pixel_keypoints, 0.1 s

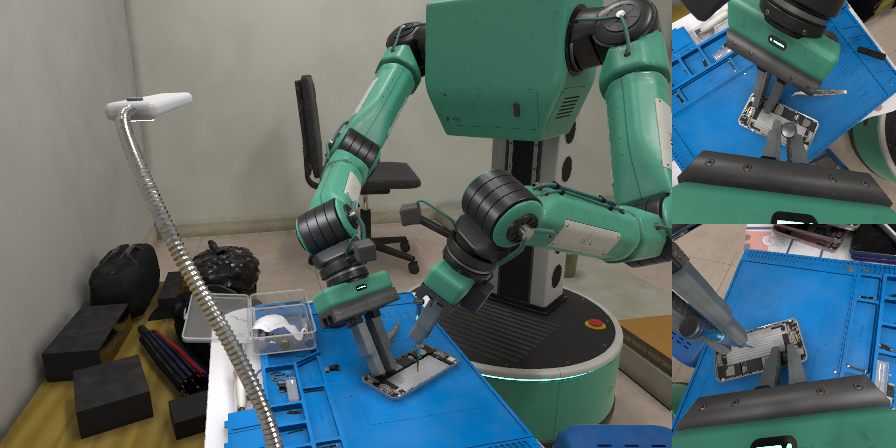R 64 193 712, 37 90 -23, -82 20 -54, 11. L 117 146 706, -37 79 49, 55 -23 80, 9. Camera 410, -3 -96 -28

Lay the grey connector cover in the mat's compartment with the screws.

R512589501552705499537714503 L625564503587658498580666508
